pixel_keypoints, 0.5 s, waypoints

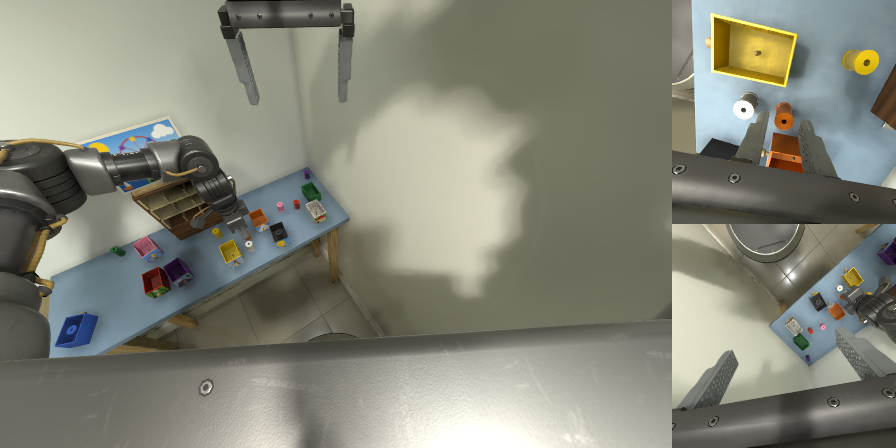R -52 -180 303, 0 55 84, -100 5 -3, 110. L -302 21 726, 0 56 83, -54 -70 47, 34. Base. Camera 668, 0 -55 -84

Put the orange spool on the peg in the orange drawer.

R443117501 L394479525407505516410518526 B500500500
